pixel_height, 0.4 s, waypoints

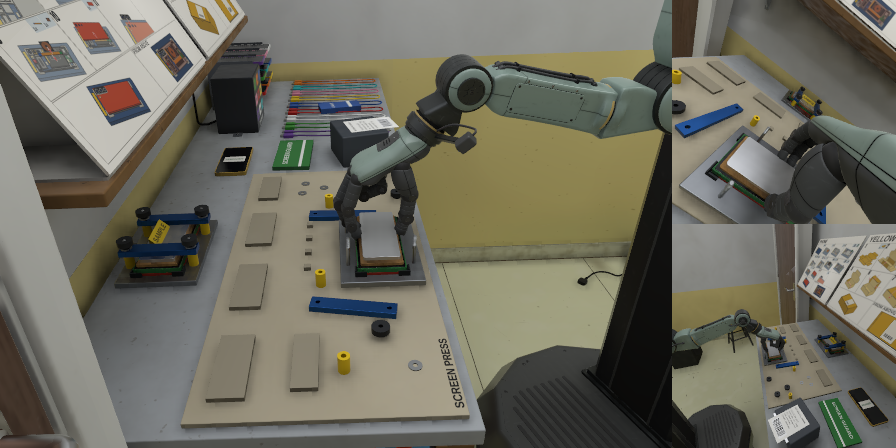R 53 449 767, -3 100 -2, -100 -3 -1, 54, tips 20 18 149, 30 91 150, 8 91 150, -13 51 67. Base. Camera 504, -2 50 87, 100 3 0

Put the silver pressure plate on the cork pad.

R376225055500500500502t500499500i500501500m500501500r500500500 B500500500
